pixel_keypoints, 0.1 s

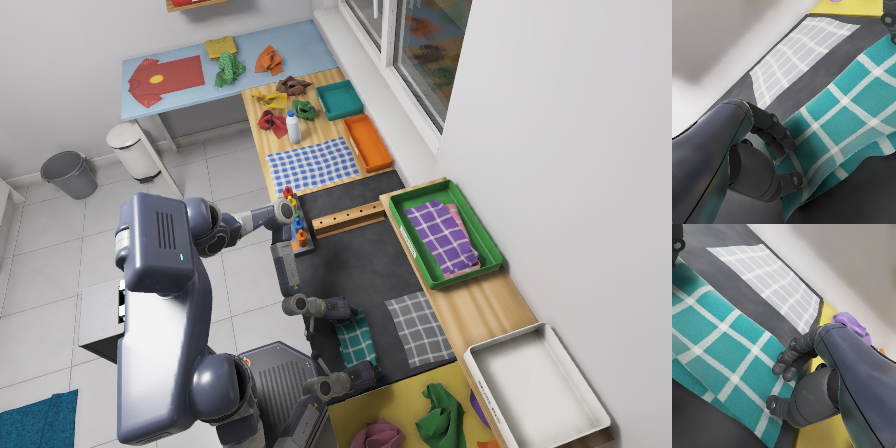R 95 492 1254, 26 46 85, 86 -50 1, 22, tips 14 26 125, 24 63 125, 6 64 126, -10 40 66, -21 39 60. L 37 344 1361, 28 52 81, -95 29 14, 22, tips 15 -27 125, 23 -64 125, 6 -64 125, -10 -40 66, -21 -39 59. Base. Camera 1338, -6 -56 -82

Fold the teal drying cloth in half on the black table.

R521712492521725492535714493t499497499i500500500m500501500r500500500l500500500 L501623492503642493517637492t500504500i500499500m500500500r500500500l500500500 B500500500
